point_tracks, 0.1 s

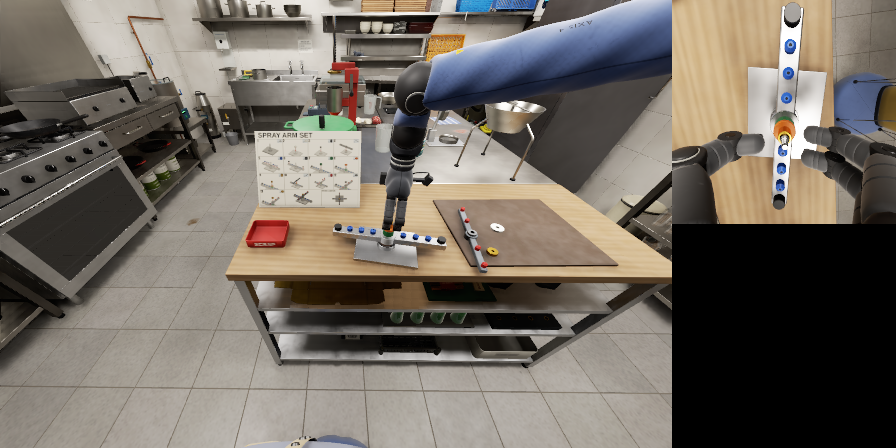R 168 -13 686, 0 76 65, -19 64 -75, 43, tips 0 -34 159, 15 31 160, -15 31 160. Base. Camera 1410, 0 -76 -65
0: (396.7, 184.5, 0.607)
1: (389.9, 212.5, 0.709)
2: (389.7, 225.3, 0.662)
3: (0.000, -0.034, 0.159)
4: (0.015, 0.031, 0.160)
5: (-0.015, 0.031, 0.160)
base: (0.000, 0.000, 0.000)

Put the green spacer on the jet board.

0: (394.8, 194.6, 0.629)
1: (388.4, 220.5, 0.730)
2: (388.1, 233.0, 0.685)
3: (0.000, -0.033, 0.159)
